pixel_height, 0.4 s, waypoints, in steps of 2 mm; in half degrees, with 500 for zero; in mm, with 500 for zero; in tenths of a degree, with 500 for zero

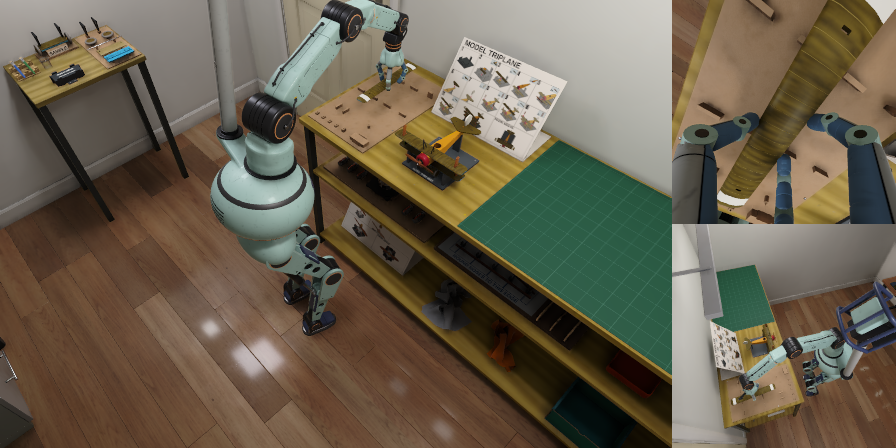R 165 1147 1680, -3 100 2, 73 3 -69, 60, tips 0 -40 147, 32 19 147, -32 19 146. Base. Camera 2016, -3 77 64, 100 4 0

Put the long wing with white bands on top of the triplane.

R402084475497445503485t500506499i498497499m501497500
